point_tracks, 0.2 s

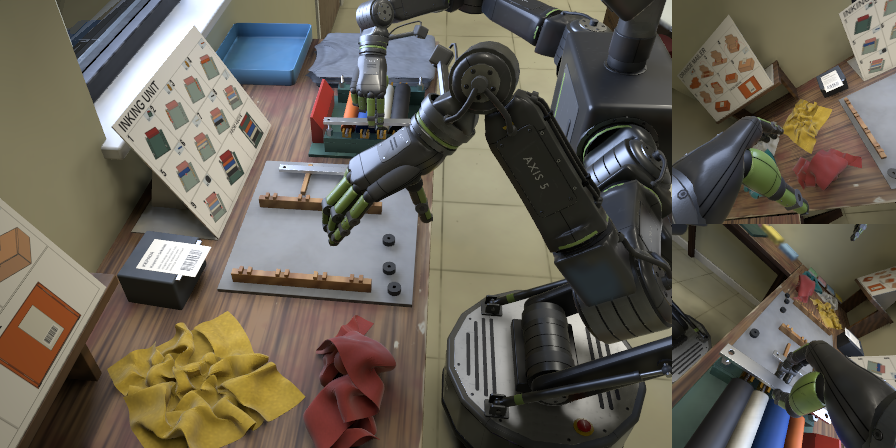R 91 -236 1333, 4 76 65, -14 65 -74, 13, tips 15 32 124, 24 60 125, 6 60 125, -10 43 56, -22 42 50. L 55 -6 745, 4 74 67, 99 -10 5, 96, tips 15 12 123, 21 -106 124, 4 -106 125, -13 -107 122, -28 -104 102. Base. Camera 829, -5 -74 -67
0: (376.2, 68.6, 1.254)
1: (376.3, 114.3, 1.345)
2: (375.0, 121.9, 1.321)
3: (0.015, 0.032, 0.124)
4: (0.024, 0.060, 0.125)
5: (0.006, 0.060, 0.125)
6: (-0.010, 0.043, 0.056)
7: (-0.022, 0.042, 0.050)
10: (379.5, 138.4, 0.664)
11: (424.3, 213.7, 0.747)
12: (332.7, 222.8, 0.742)
13: (0.015, 0.012, 0.123)
14: (0.021, -0.106, 0.124)
15: (0.004, -0.106, 0.125)
16: (-0.013, -0.107, 0.122)
17: (-0.028, -0.104, 0.102)
base: (0.000, 0.000, 0.000)

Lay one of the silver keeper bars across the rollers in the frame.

0: (376.2, 71.2, 1.259)
1: (375.9, 118.0, 1.344)
2: (375.1, 122.7, 1.329)
3: (0.017, 0.048, 0.118)
4: (0.022, 0.053, 0.122)
5: (0.005, 0.053, 0.122)
7: (-0.021, 0.042, 0.050)
10: (379.7, 138.4, 0.664)
11: (424.3, 213.7, 0.747)
12: (332.8, 222.8, 0.742)
